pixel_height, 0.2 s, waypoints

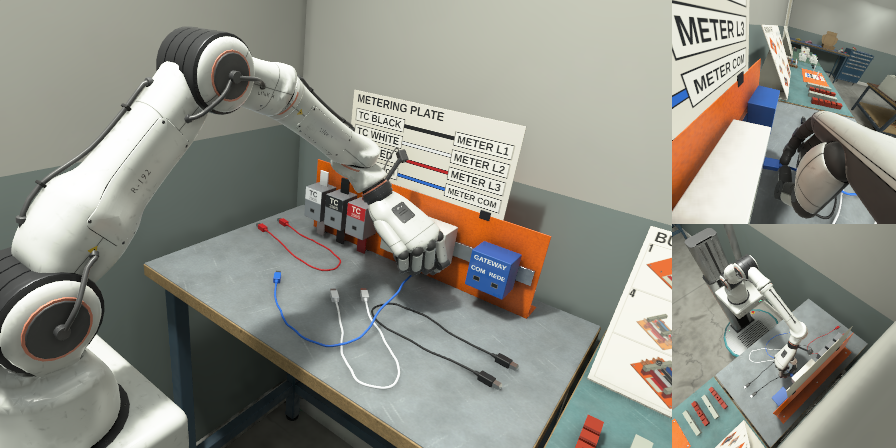R 231 522 925, 27 93 23, 62 1 -78, 0, tips 22 56 154, 28 76 157, 9 64 89, -14 60 80, -31 59 72. Base. Camera 596, 3 42 91, 100 -8 0

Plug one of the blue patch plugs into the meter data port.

R424266076500498499500t504511495i502486493m500500500r500500500l501500500 B500500500
